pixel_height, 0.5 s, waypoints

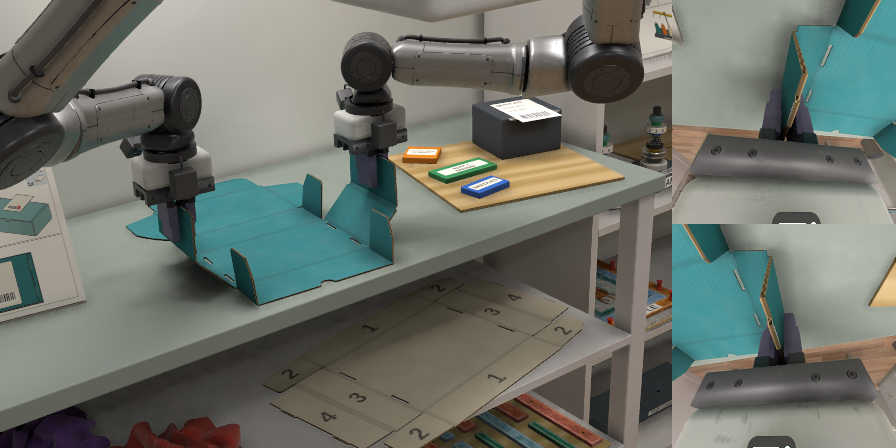R 26 522 1419, 0 100 0, 86 -1 51, 6. L -240 523 1261, -1 100 0, 86 1 51, 11. Base. Camera 603, -2 39 92, 100 5 0

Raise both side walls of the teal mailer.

R370177079500500501516 L178228078500500499511 B500500500
